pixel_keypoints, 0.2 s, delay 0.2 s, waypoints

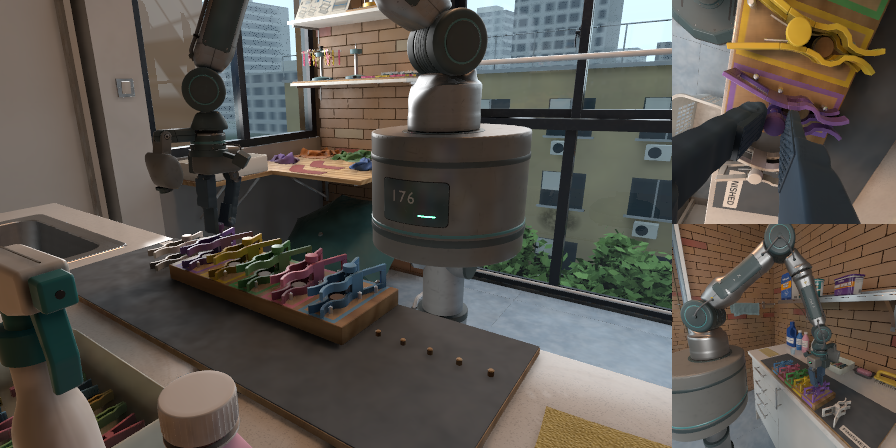R -232 4 867, 0 97 25, -62 20 -76, 18. Base. Camera 347, -3 -96 -28

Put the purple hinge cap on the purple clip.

R375411501383503493375506509 B500500500
